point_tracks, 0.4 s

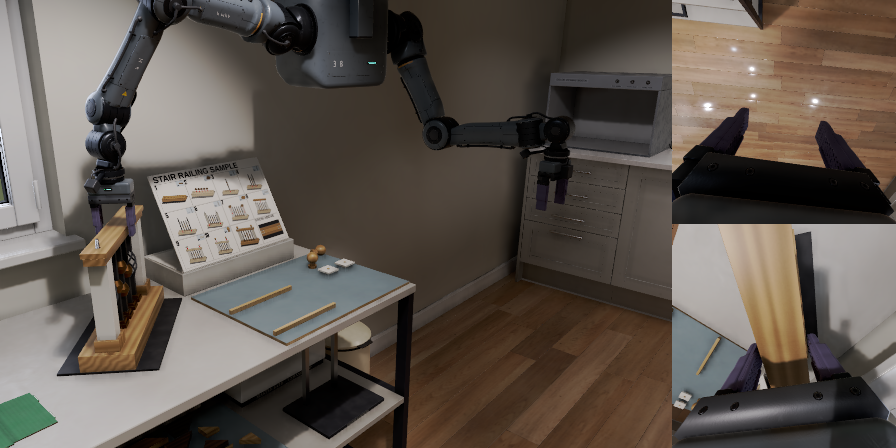R -529 16 1367, -1 95 30, -99 3 -12, 64. L 612 -61 1623, 0 95 30, 74 -20 64, 94. Camera 698, 0 -95 -30
0: (109.3, 180.9, 1.331)
1: (132.9, 229.1, 1.372)
2: (96.8, 230.2, 1.362)
10: (554.7, 160.1, 1.587)
11: (559.4, 198.3, 1.660)
12: (539.5, 205.2, 1.587)

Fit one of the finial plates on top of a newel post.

0: (107.9, 167.9, 1.323)
1: (131.7, 216.7, 1.364)
2: (95.3, 217.8, 1.354)
10: (554.7, 160.0, 1.587)
11: (559.5, 198.2, 1.660)
12: (539.5, 205.1, 1.587)
